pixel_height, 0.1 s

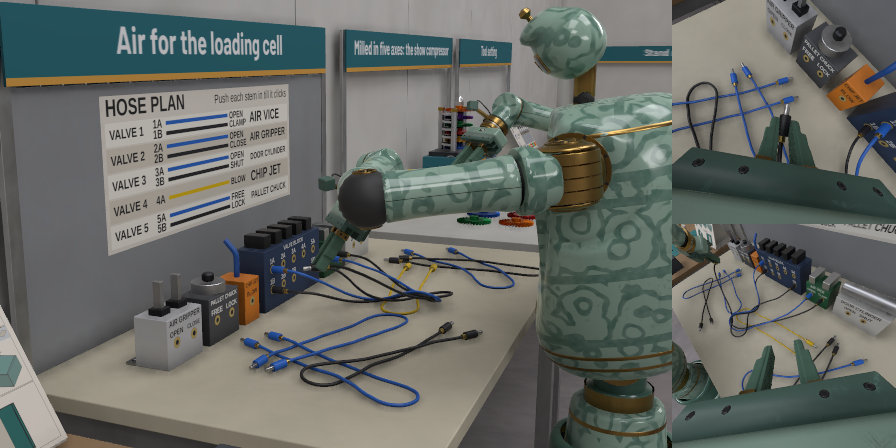R 310 265 2034, -65 64 -40, -52 0 86, 28. L -30 381 1511, -54 82 -16, -27 1 96, 14. Base. Camera 532, 0 20 98, 100 0 0

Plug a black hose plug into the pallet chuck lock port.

R460165267 L304263149501520501493 B500500500
